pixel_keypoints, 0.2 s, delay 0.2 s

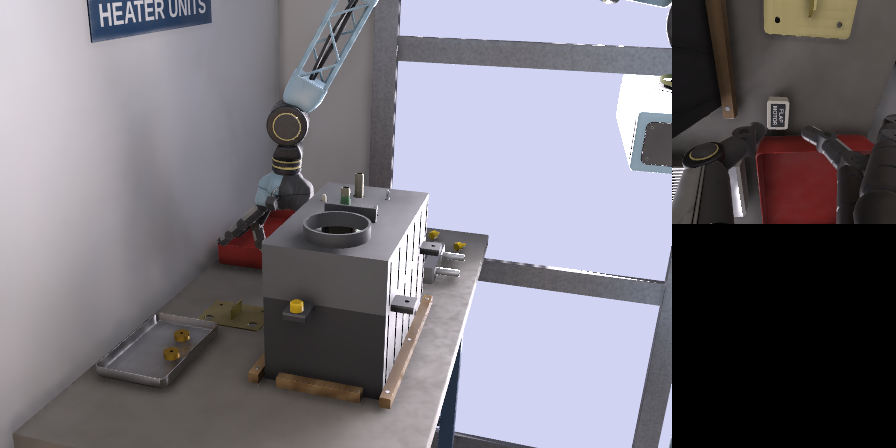R -111 55 1487, -6 92 38, -95 -17 25, 48, tips 0 -37 176, 30 124 157, 0 34 178, -30 120 161. Base. Camera 651, 2 -94 -35

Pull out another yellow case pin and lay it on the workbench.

R465393519472480504445472503t500500500i500499501m500500500r500506495 B500500500
